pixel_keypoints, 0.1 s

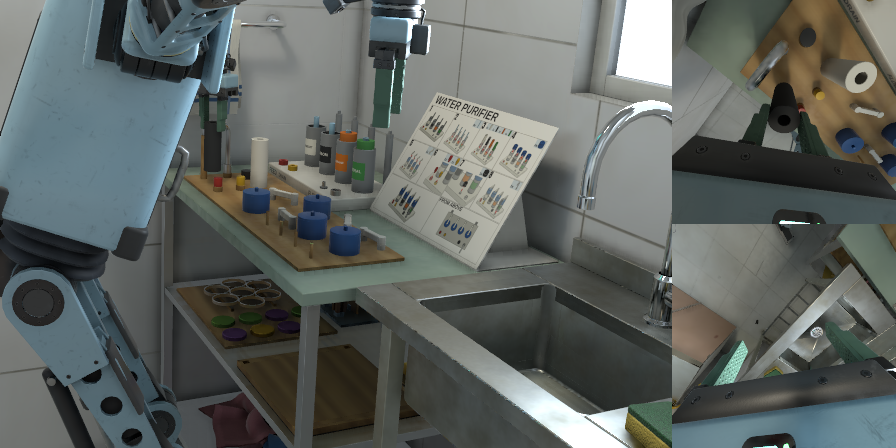R 68 -148 1182, -7 96 28, 19 -27 95, 110. L -286 -230 2100, -5 96 29, 83 20 -52, 39. Base. Camera 543, 6 -96 -28

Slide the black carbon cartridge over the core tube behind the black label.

R558191500 L388241497396321498379316496 B500500500
